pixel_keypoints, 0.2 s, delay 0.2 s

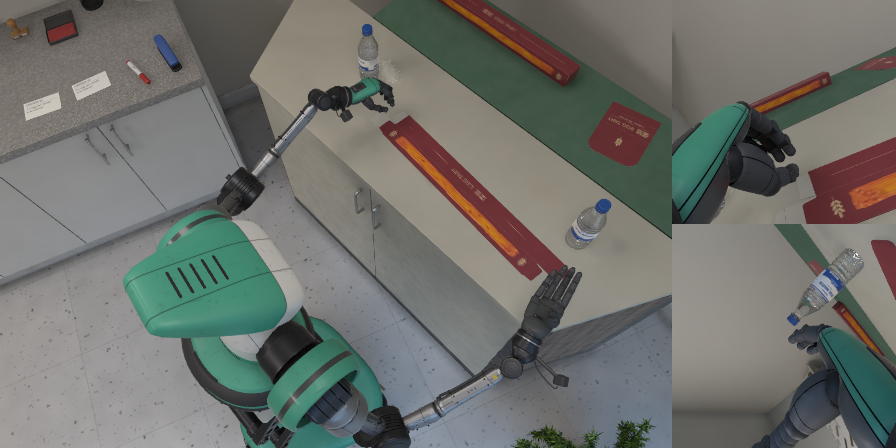R 512 139 1184, 19 -80 -57, 59 -37 72, 96, tips 15 -22 118, 21 115 119, 4 117 119, -13 117 116, -28 114 96. L 153 -354 1599, 64 31 71, -64 72 26, 8, tips 15 -34 125, 21 -57 126, 4 -58 126, -12 -58 122, -28 -61 110. Base. Camera 1413, -9 -42 -90

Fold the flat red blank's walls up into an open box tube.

R698617512746606510738555516t501500500m500500500r500500500l500501499 L527303533547328535551321536t500498500i500500500m500500500r500500500l500501500 B500500500
